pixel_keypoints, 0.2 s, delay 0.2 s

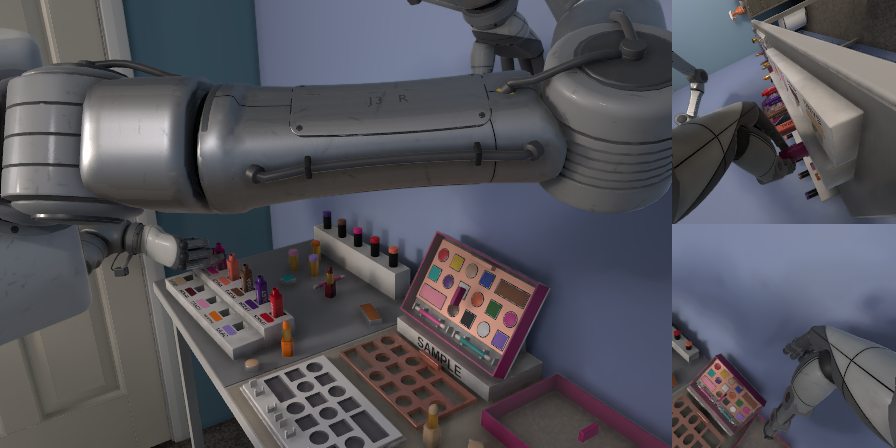R 219 -147 815, 3 92 39, 71 -29 64, 104, tips 9 -10 133, 25 112 135, 7 113 135, -11 113 131. L -248 62 1245, 82 -2 57, -55 -30 78, 5, tips 16 -36 134, 17 -65 135, 7 -49 67, -11 -46 60. Camera 614, -3 -92 -39

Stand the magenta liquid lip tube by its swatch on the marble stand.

R666199500 L325547500379541498383545502t502480493i504520493m500500500r500500500
